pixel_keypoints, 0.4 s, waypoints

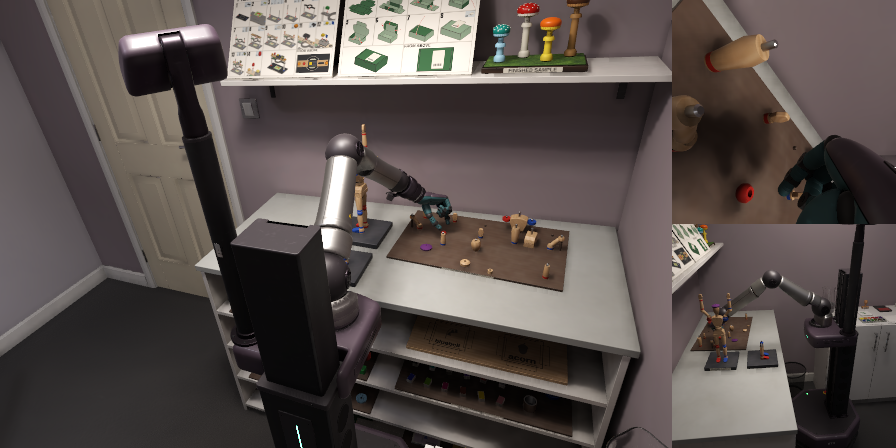R 375 -1 1528, 45 89 1, 76 -39 52, 18, tips 14 24 124, 15 70 125, 6 44 74, -10 41 66, -22 39 59. Base. Camera 859, -10 -86 -50

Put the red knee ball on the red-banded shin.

R590465520603512522608507518t500501500i500499500m500500499r500500499l501500500 B500500500
